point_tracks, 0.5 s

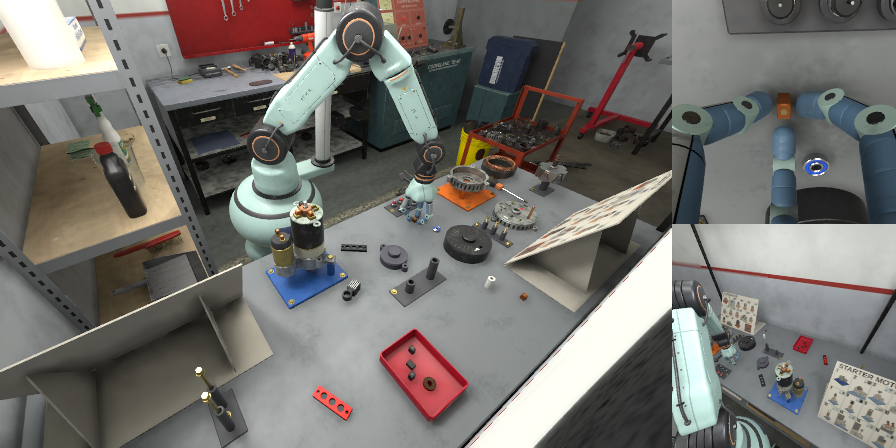R 269 -22 1006, 2 76 65, 100 -4 3, 21, tips 0 -18 147, 16 10 146, -16 9 147. Base. Camera 658, -1 -76 -65
0: (421.1, 186.4, 0.928)
1: (408.9, 216.7, 1.005)
2: (421.1, 216.2, 1.007)
3: (0.000, -0.018, 0.147)
4: (0.016, 0.010, 0.146)
5: (-0.016, 0.009, 0.147)
base: (0.000, 0.000, 0.000)

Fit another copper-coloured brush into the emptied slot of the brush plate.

0: (421.1, 186.4, 0.928)
1: (411.5, 216.6, 1.006)
2: (418.5, 216.3, 1.006)
3: (0.000, -0.008, 0.147)
4: (0.009, 0.005, 0.147)
5: (-0.008, 0.004, 0.147)
